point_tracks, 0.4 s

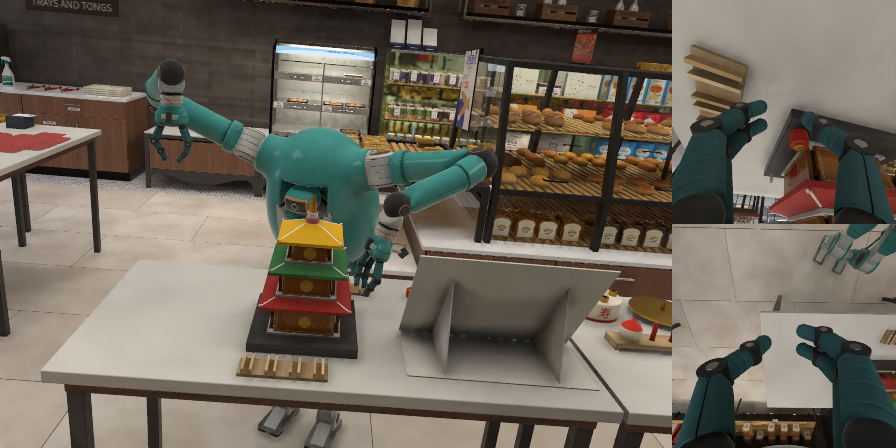R -475 -198 1597, -8 94 32, 99 6 9, 27, tips 0 -23 145, 12 22 147, -12 21 147. L 76 165 1467, -35 90 25, 24 34 -91, 37, tips 0 28 146, 12 -26 146, -12 -26 147. Base. Camera 678, 8 -94 -32
0: (170.8, 113.2, 1.558)
1: (163.1, 154.3, 1.594)
2: (179.5, 155.3, 1.599)
3: (0.000, -0.023, 0.145)
4: (0.012, 0.022, 0.147)
5: (-0.012, 0.021, 0.147)
10: (379.9, 244.8, 1.437)
11: (366.4, 289.9, 1.441)
12: (360.3, 280.3, 1.493)
13: (0.000, 0.028, 0.146)
14: (0.012, -0.026, 0.146)
15: (-0.012, -0.026, 0.147)
base: (0.000, 0.000, 0.000)

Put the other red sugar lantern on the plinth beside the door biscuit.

0: (170.8, 113.2, 1.558)
1: (163.0, 154.3, 1.594)
2: (179.6, 155.4, 1.599)
10: (398.1, 242.8, 1.438)
11: (377.0, 283.2, 1.464)
12: (383.8, 275.4, 1.514)
13: (0.000, 0.028, 0.145)
